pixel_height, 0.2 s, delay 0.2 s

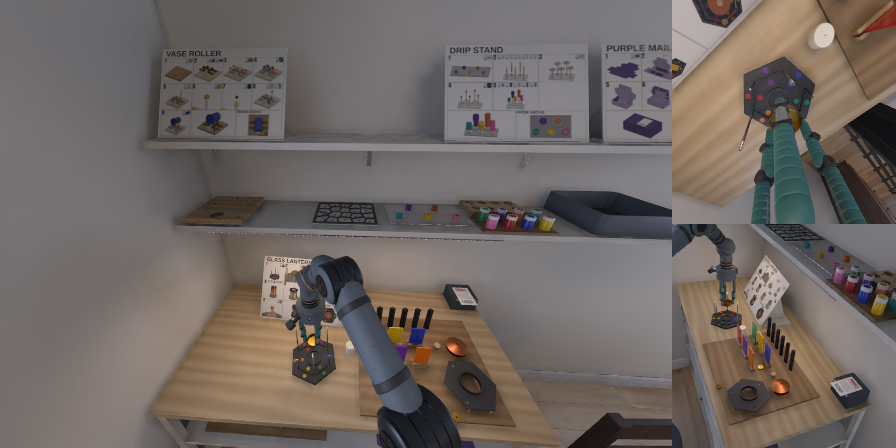R -85 788 552, 1 100 -1, 100 -1 -3, 49. Base. Camera 918, 0 47 88, 100 0 0

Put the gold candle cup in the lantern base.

R312348070501496501492
